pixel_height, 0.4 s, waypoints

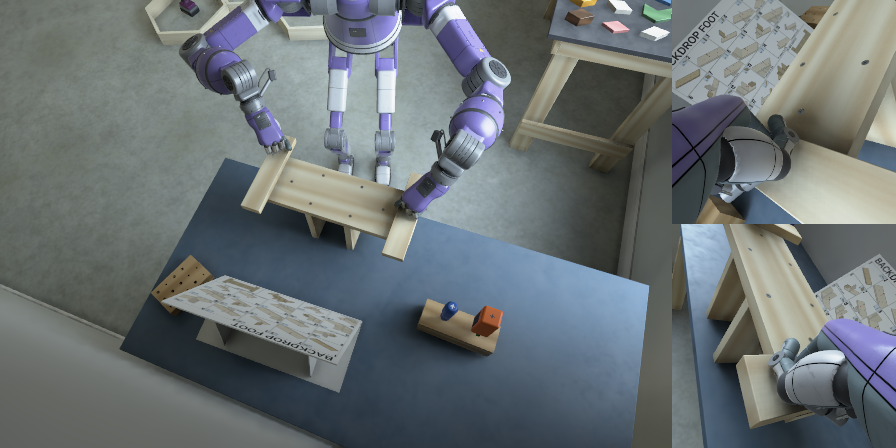R -241 1012 693, 0 100 -2, 47 -2 -88, 0, tips 39 82 85, 20 43 64, 6 39 62, -10 38 59. L 120 1016 493, -1 100 -2, 83 2 56, 0, tips 38 -82 84, 21 -43 64, 5 -40 64, -10 -38 59. Base. Camera 1194, -7 91 41, 100 8 0

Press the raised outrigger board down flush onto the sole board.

R278152163503499501500t499495501i500499500m500501501r500500500 L412211165502500499500t498500499i500501500m500500500r500500500
